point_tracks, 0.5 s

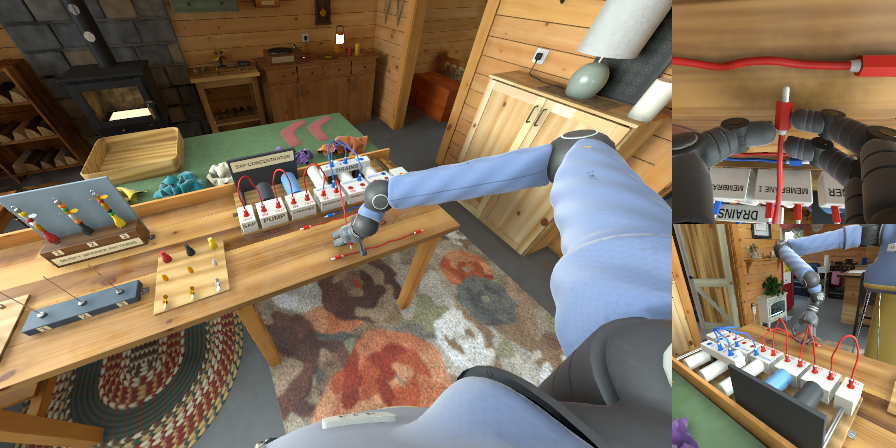R 50 54 979, -14 21 97, -96 20 -18, 10, tips 0 -19 159, 15 15 160, -15 11 161. Base. Head -16 46. Camera 762, 0 -70 -71
0: (354.3, 231.5, 0.863)
1: (351.4, 236.0, 0.982)
2: (344.1, 237.7, 0.976)
3: (0.000, -0.019, 0.159)
4: (0.015, 0.015, 0.160)
5: (-0.015, 0.011, 0.161)
base: (0.000, 0.000, 0.000)
head: (-0.279, 0.801)

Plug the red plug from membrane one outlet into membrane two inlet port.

0: (354.3, 231.5, 0.863)
1: (350.1, 236.3, 0.981)
2: (345.3, 237.4, 0.977)
3: (0.000, -0.010, 0.154)
4: (0.015, 0.009, 0.156)
5: (-0.015, 0.001, 0.156)
